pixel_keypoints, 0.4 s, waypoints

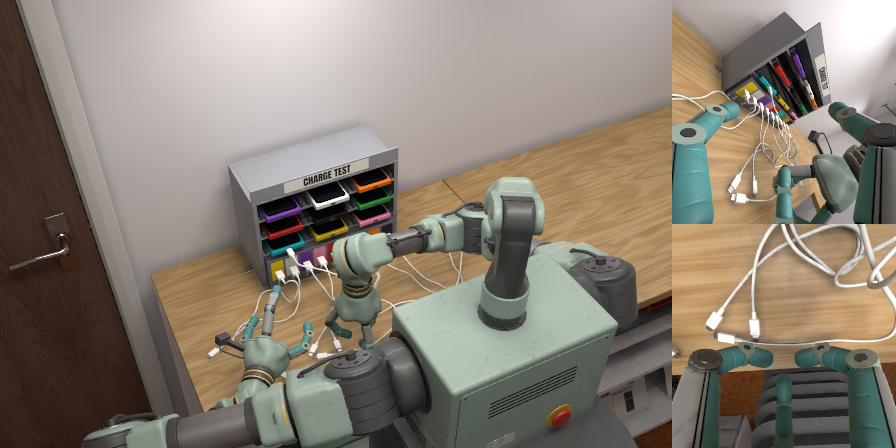R 48 238 1566, 4 75 66, 99 8 -15, 27, tips 0 -22 132, 18 11 133, -19 11 133. L -114 180 1496, 18 -65 74, -3 -75 -66, 110, tips 0 63 147, 54 -31 147, -54 -31 146. Base. Camera 1253, -3 -75 -66

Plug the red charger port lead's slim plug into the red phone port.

R524623515517680513534683514t500503499i496498498m504498498 L428703500t500501499i499500500m499500500 B500500500
